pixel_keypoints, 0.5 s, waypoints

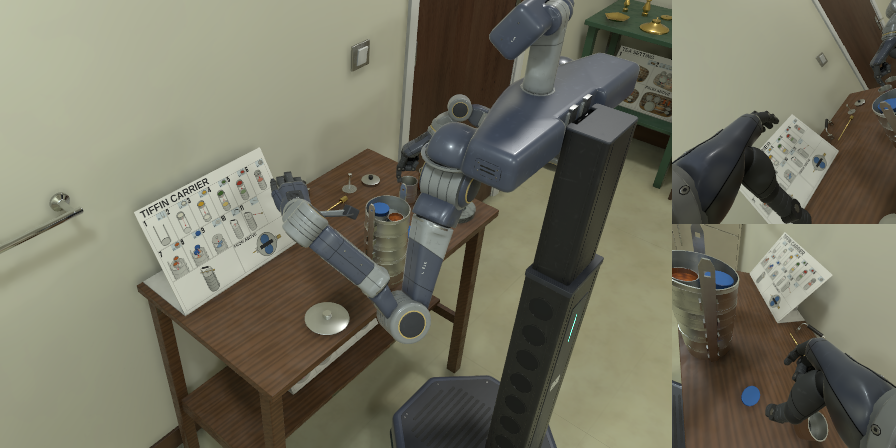R 224 -131 1900, -2 89 45, -100 -1 -1, 45, tips 15 6 124, 14 88 125, 7 44 74, -10 41 66, -22 39 60. L -88 -26 1489, -11 38 92, 19 91 -36, 96, tips 15 28 114, 21 -121 115, 4 -122 116, -13 -122 112, -28 -118 91. Base. Camera 1255, 0 -79 -62

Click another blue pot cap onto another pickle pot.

R580419554586481534562475542t500500500i500500500m500500500r500500500l500500500 L463447500t500500500m500500500r500500500l501500500 B500500500
